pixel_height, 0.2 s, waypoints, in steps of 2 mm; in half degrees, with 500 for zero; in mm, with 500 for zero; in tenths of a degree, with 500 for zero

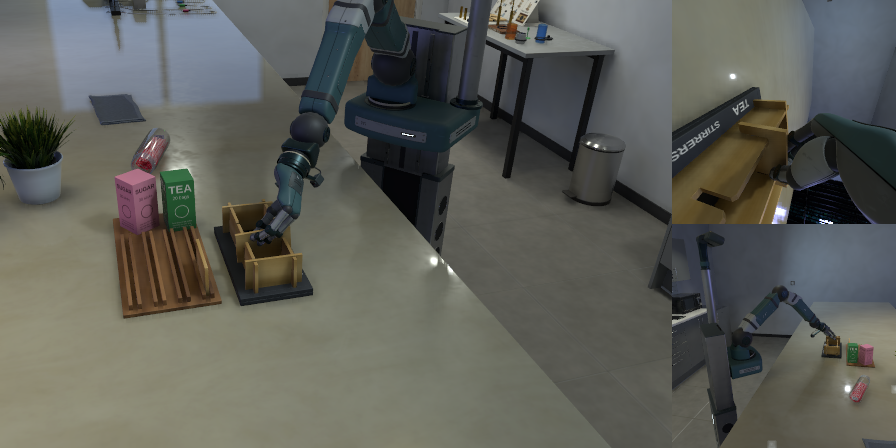R -114 628 1091, -65 71 -27, 34 -5 -94, 2, tips 15 39 124, 24 56 125, 6 56 125. Base. Camera 1712, 2 48 88, 100 -5 0

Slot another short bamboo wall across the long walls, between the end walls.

R258236539500500500498t501508498i499495498m499497499 B500500500
